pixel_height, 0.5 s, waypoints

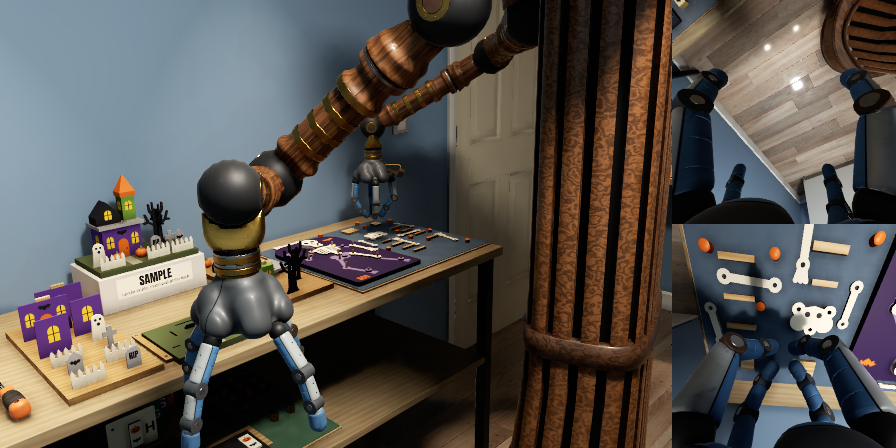R 105 482 1925, -1 100 0, -100 -1 -6, 28, tips 0 -24 178, 21 0 177, 0 24 177, -23 0 177. L -135 432 730, 0 100 0, 53 0 85, 195, tips 0 110 179, 110 0 179, 0 -110 179, -110 0 179. Base. Camera 559, -1 26 97, 100 4 0

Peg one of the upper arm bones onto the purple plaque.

R402211058500495499501t500500502i503500502m500501502r499500502 L249395127 B500500500
